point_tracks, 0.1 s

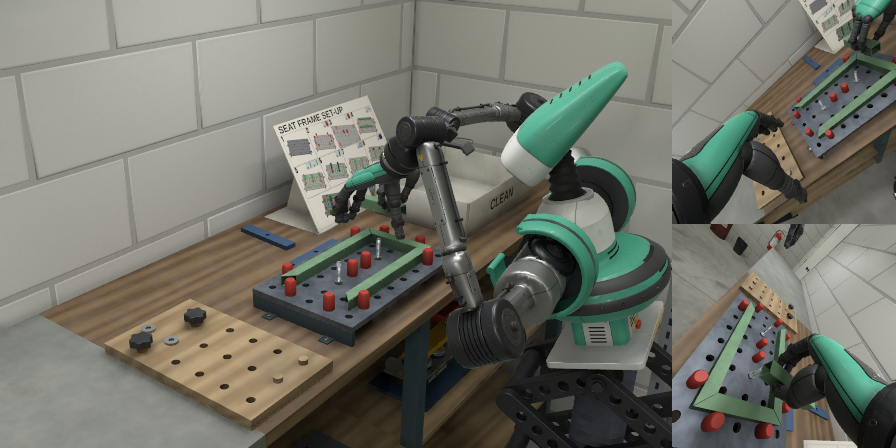R 129 -43 1713, -25 90 35, -71 8 -70, 20, tips 15 28 124, 25 63 125, 7 64 125, -10 43 56, -22 42 51. L 68 -1 1351, -1 92 40, 73 28 -63, 96, tips 15 12 123, 21 -106 124, 4 -106 125, -13 -107 122, -28 -104 102. Base. Camera 804, 1 -92 -40
0: (407.3, 154.2, 1.671)
1: (397.9, 203.3, 1.727)
2: (386.3, 204.3, 1.699)
3: (0.015, 0.028, 0.124)
4: (0.025, 0.063, 0.125)
5: (0.007, 0.064, 0.125)
6: (-0.010, 0.043, 0.056)
7: (-0.022, 0.042, 0.051)
10: (374.9, 158.5, 1.303)
11: (398.3, 231.8, 1.315)
12: (348.8, 213.6, 1.388)
13: (0.015, 0.012, 0.123)
14: (0.021, -0.106, 0.124)
15: (0.004, -0.106, 0.125)
16: (-0.013, -0.107, 0.122)
17: (-0.028, -0.104, 0.102)
base: (0.000, 0.000, 0.000)

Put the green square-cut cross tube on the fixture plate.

0: (400.7, 162.4, 1.629)
1: (389.0, 213.0, 1.679)
2: (382.3, 214.1, 1.659)
3: (0.017, 0.053, 0.115)
4: (0.022, 0.051, 0.121)
5: (0.006, 0.053, 0.120)
6: (-0.011, 0.042, 0.056)
7: (-0.021, 0.041, 0.052)
10: (374.9, 158.7, 1.303)
11: (398.3, 232.0, 1.315)
12: (348.8, 213.8, 1.388)
